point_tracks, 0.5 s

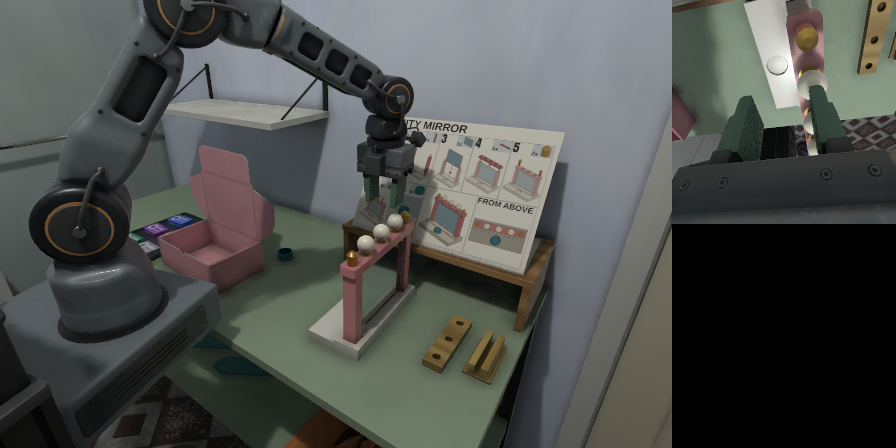R 95 -54 751, 3 89 45, 81 24 -54, 44. Base. Camera 523, -1 -91 -42
0: (385.1, 134.4, 0.698)
1: (369.4, 192.1, 0.769)
2: (398.1, 198.7, 0.734)
base: (0.000, 0.000, 0.000)

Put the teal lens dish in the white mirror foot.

0: (347.0, 151.2, 0.759)
1: (327.4, 202.8, 0.827)
2: (363.6, 201.1, 0.833)
